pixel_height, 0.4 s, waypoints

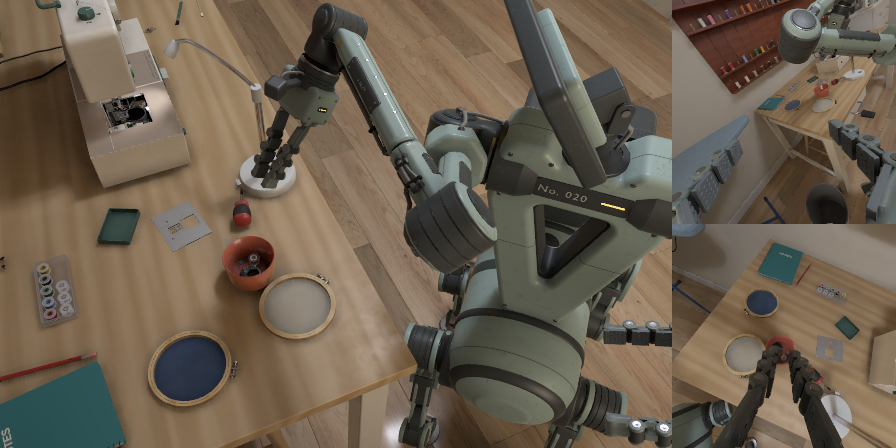R -112 685 672, -46 82 -35, -59 0 81, 17. L 289 628 302, -92 30 24, 31 22 93, 116. Camera 913, -1 77 64, 100 1 0

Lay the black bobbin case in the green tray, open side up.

R270198163 L585399219500500500500
